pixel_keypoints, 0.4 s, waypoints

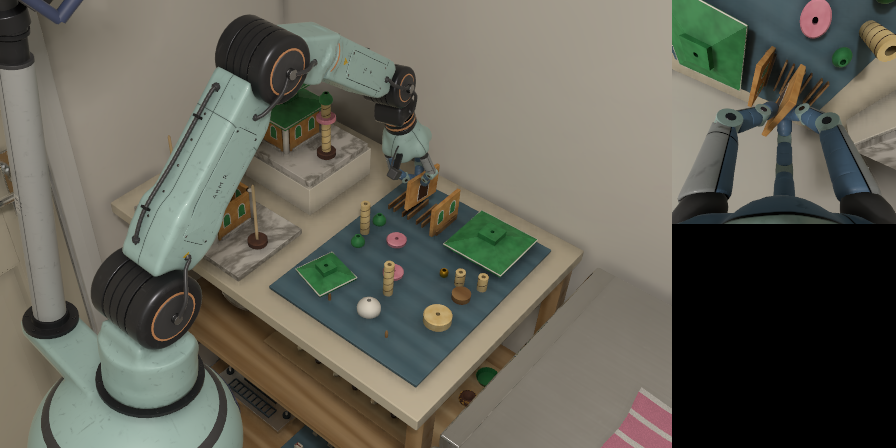R 160 -93 1664, 28 59 76, -67 -45 59, 5, tips 0 -16 147, 6 5 146, -7 5 146. Base. Camera 1180, 0 -74 -67

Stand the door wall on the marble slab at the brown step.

R496313451514394448511385448t500505497i495496497m504497497 B500500500
